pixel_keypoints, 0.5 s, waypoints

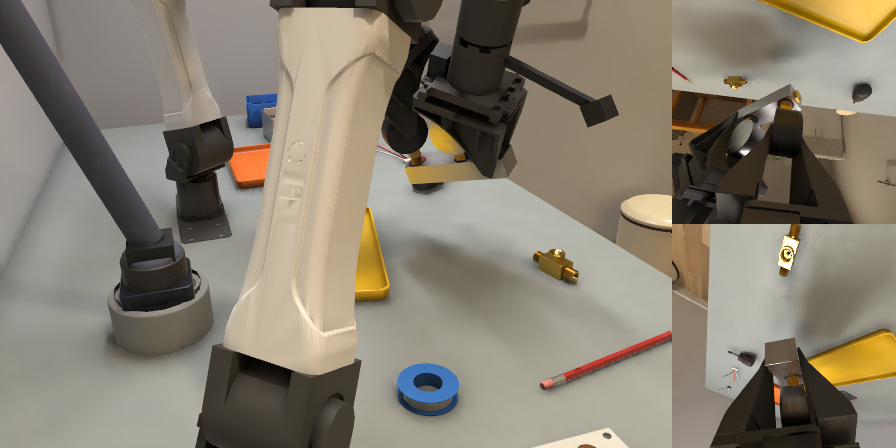R 181 -73 694, -3 69 73, -52 61 -60, 32. L 81 -116 732, 70 58 42, -18 -42 89, 26. Camera 351, -4 -91 -41

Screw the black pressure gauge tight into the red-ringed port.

R684267500664390496649419504 L508230549576341483556366518
